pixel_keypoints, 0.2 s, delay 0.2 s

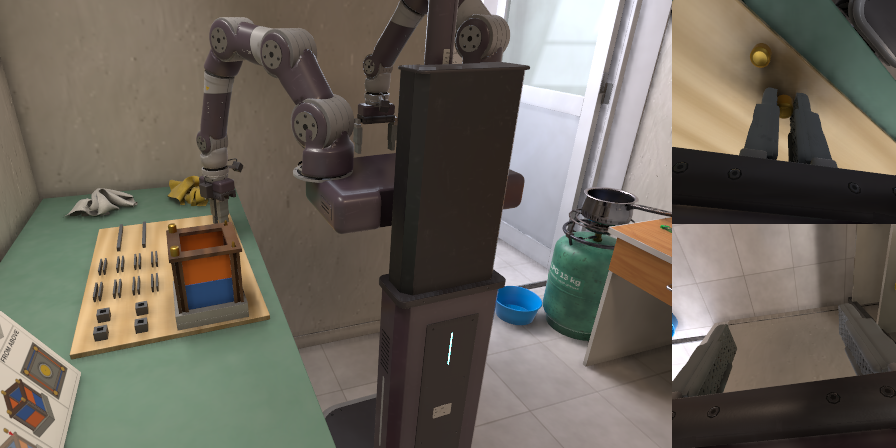R 112 -222 1348, 0 91 41, -94 14 -31, 94. L -320 -11 1297, 0 91 40, 76 26 -59, 15. Base. Camera 563, 1 -91 -41

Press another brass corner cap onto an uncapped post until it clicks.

R539321500555382500519387500 L379415432386483438382480431 B500500500
